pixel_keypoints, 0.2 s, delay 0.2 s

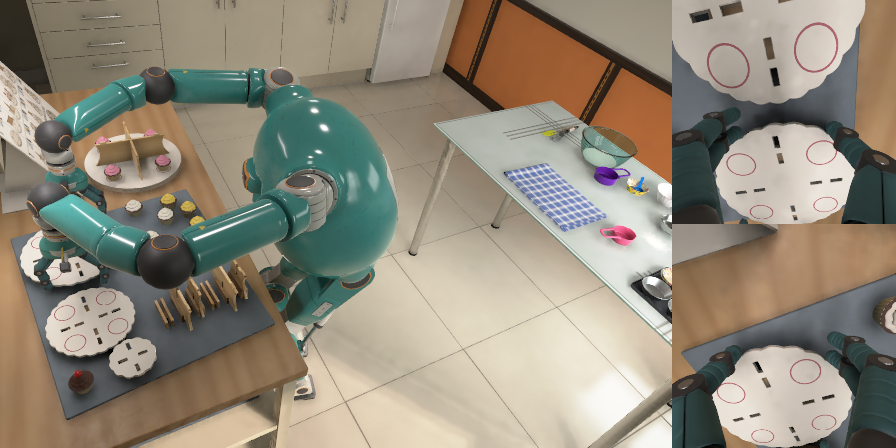R -653 -24 1253, -14 72 69, 95 -11 30, 94, tips 0 -56 145, 12 55 146, -12 55 147. L -584 124 1114, -13 72 68, -93 15 -35, 95, tips 0 57 146, 12 -55 147, -12 -55 147. Base. Camera 981, 13 -72 -69

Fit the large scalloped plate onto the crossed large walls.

R233439509217498508270490509t500500500i500500500m500500500 L230532515214594514270579514t500500500i500499500m500499500
